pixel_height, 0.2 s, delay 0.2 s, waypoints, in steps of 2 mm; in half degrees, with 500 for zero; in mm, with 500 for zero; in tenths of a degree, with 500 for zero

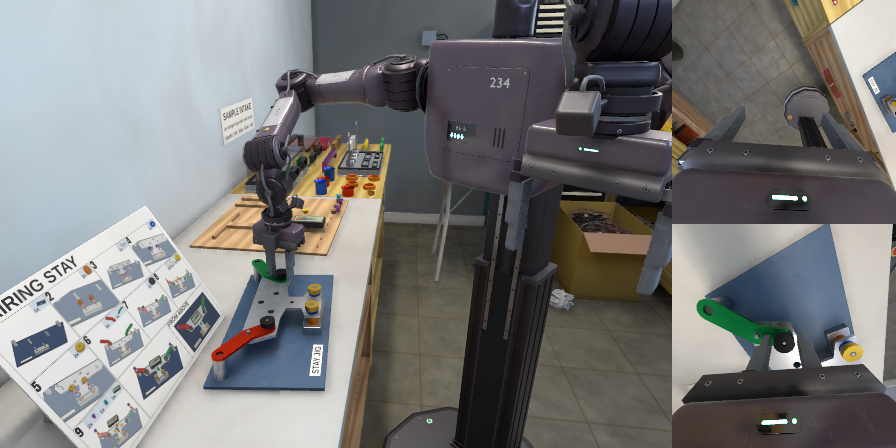R -138 502 914, 0 100 1, 92 0 -38, 37. L 226 193 375, 0 100 0, -67 0 74, 110. Base. Camera 1441, -1 39 92, 100 2 0

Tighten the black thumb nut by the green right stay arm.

R280270470500445500500 L575254624500500500500 B500500500
